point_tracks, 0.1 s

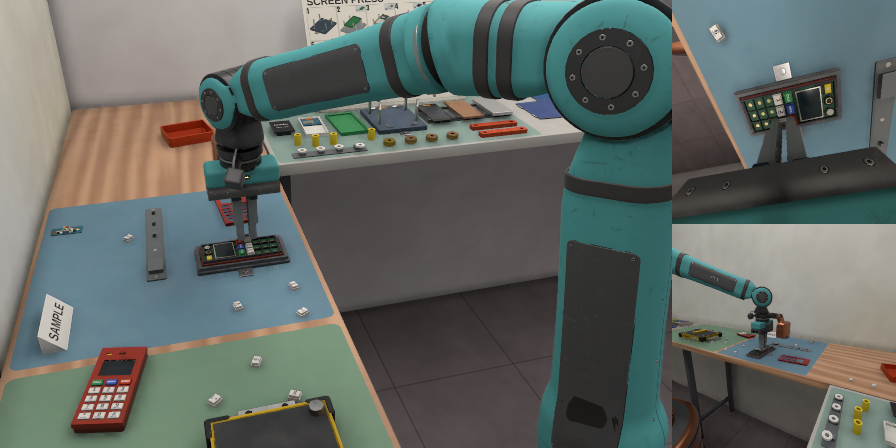R -146 11 1021, 0 87 49, -96 13 -23, 8. Camera 1372, 0 -87 -49
0: (239.9, 162.1, 0.962)
1: (254.1, 228.8, 1.024)
2: (236.7, 231.1, 1.017)

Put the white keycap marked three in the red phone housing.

0: (240.2, 164.2, 0.964)
1: (254.1, 230.6, 1.026)
2: (237.4, 232.9, 1.019)
